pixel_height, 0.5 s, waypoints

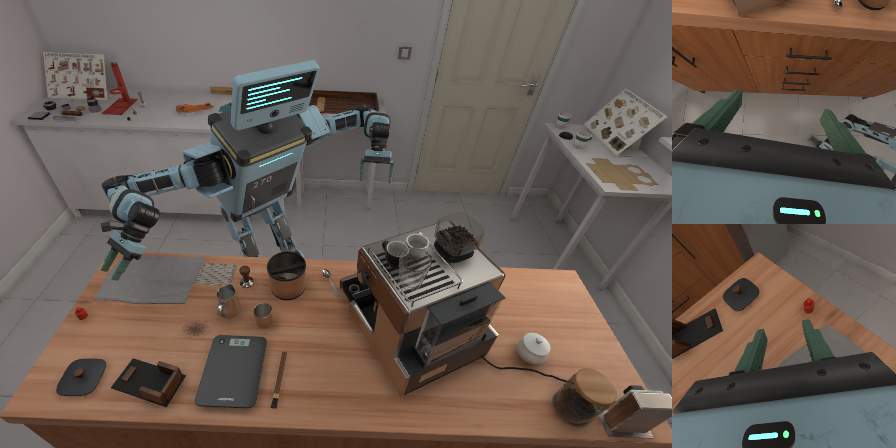R -687 917 783, -45 63 -63, -82 -1 58, 50. L 200 903 1320, -7 76 -65, -98 7 19, 110. Base. Camera 1075, 2 66 75, 100 -3 0

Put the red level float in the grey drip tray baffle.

R079296084500522500500 L375178173500500500500 B500500500
